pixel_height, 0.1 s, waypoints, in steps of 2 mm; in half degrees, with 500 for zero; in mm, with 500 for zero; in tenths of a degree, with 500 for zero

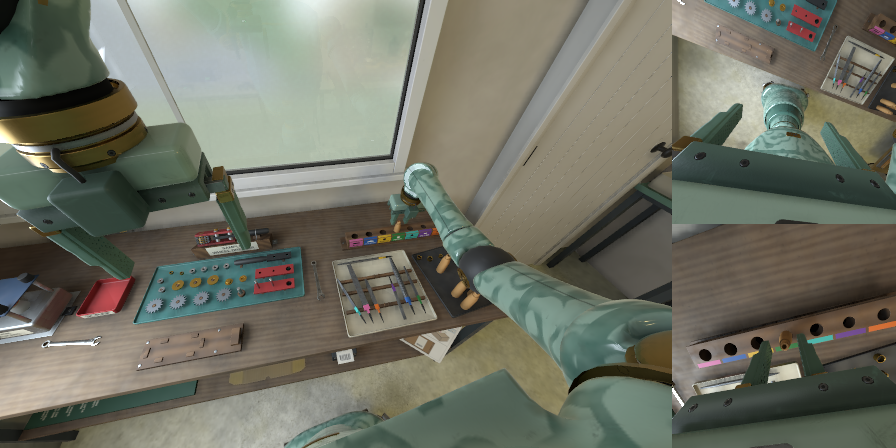R 221 558 545, -4 98 18, 99 1 16, 36. L -162 194 144, 1 100 1, 95 -1 31, 110. Base. Camera 1350, 0 73 69, 100 0 0

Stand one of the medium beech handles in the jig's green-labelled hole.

R399218398500500499499 L183249578500500500500 B500500500
